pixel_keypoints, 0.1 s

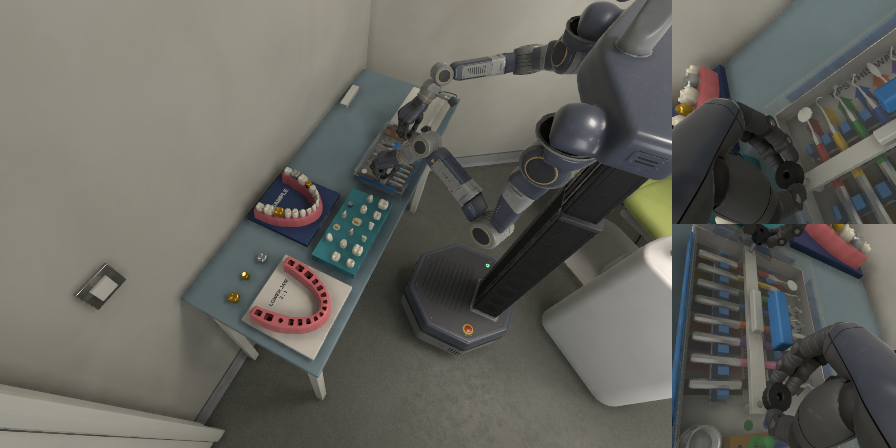R 276 -341 1345, 1 54 84, -84 45 -29, 18, tips 13 32 123, 24 66 125, 6 64 124, -9 41 61, -20 40 55. L 170 -174 1237, 0 55 84, 89 38 -25, 18, tips 17 -31 123, 24 -64 125, 6 -65 125, -10 -40 61, -21 -40 56. Base. Camera 1025, 0 -54 -84

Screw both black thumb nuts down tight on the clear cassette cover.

R577328500574365497568366503t504512496i499492498m500494498r499500498l500500498 L551388500549427500545422500t498487496i499507498m500510496r500500498l500499498 B500500500
